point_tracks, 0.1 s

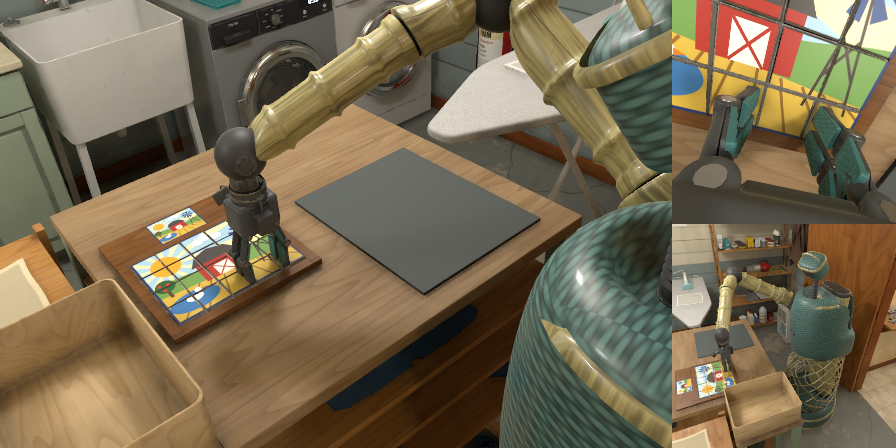R -135 70 1194, 8 80 60, 79 -42 45, 62. Base. Camera 794, -8 -80 -59
0: (251.0, 207.9, 1.122)
1: (242.6, 270.8, 1.176)
2: (279.8, 251.0, 1.212)
base: (0.000, 0.000, 0.000)

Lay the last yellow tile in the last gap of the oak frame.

0: (250.6, 206.2, 1.120)
1: (242.3, 269.3, 1.173)
2: (279.6, 249.5, 1.210)
